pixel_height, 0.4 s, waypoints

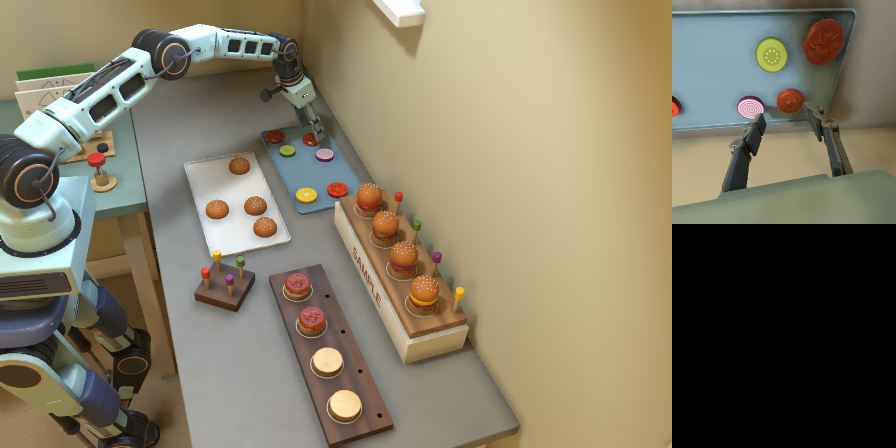R -28 975 1429, 28 94 19, -57 0 82, 68. Base. Camera 1044, 3 69 73, 100 -4 0

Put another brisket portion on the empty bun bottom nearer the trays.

R310125061501500499500 B500500500
